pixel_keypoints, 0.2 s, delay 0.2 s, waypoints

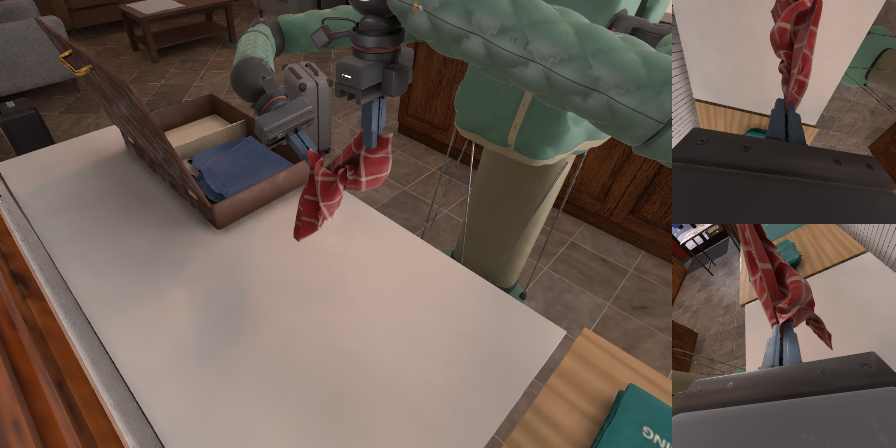R -40 -119 769, 59 79 -15, -77 51 -38, 2. L 55 -130 611, 2 78 63, 70 -46 55, 2. Base. Camera 736, 1 -74 -67

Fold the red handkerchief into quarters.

R444354525493408524469428499 L523223509538350481530356486 B500500500
